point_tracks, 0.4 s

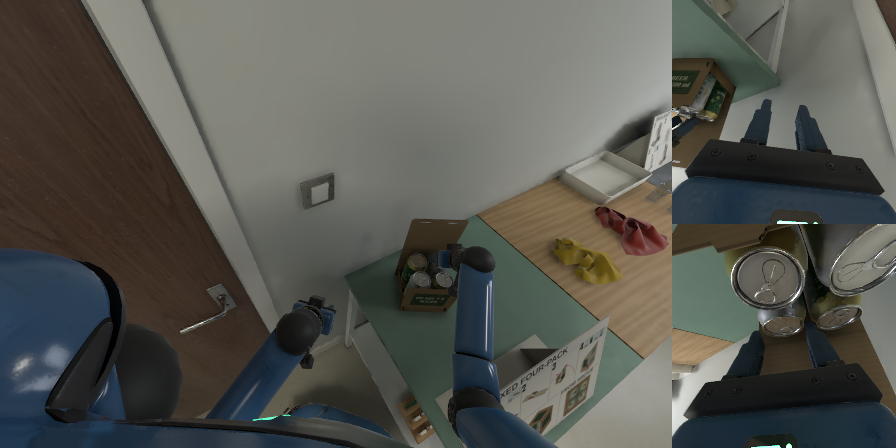R 346 112 867, 2 9 100, -100 -3 2, 59. L -37 227 715, 17 11 98, -96 -22 19, 36. Base. Camera 918, 0 -65 -76
0: (457.0, 258.8, 0.748)
1: (453.1, 257.7, 0.866)
2: (428.7, 256.8, 0.868)
10: (309.7, 318.3, 0.597)
11: (311.5, 304.5, 0.720)
12: (331.1, 310.3, 0.710)
base: (0.000, 0.000, 0.000)

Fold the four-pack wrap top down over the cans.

0: (461.4, 254.8, 0.721)
1: (456.8, 254.3, 0.839)
2: (431.6, 253.4, 0.841)
10: (309.7, 318.3, 0.597)
11: (311.6, 304.6, 0.720)
12: (331.1, 310.3, 0.709)
